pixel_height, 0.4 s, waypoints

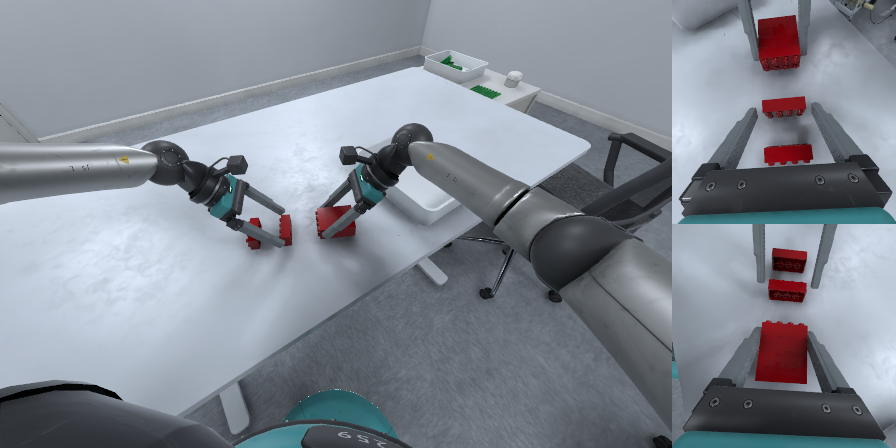R -20 417 357, -65 75 -9, -13 0 99, 63. L -124 420 344, 64 77 8, 12 0 -99, 80. Camera 454, 0 77 64, 100 0 0

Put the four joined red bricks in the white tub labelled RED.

R353178110500535500489 L228200118500500500500
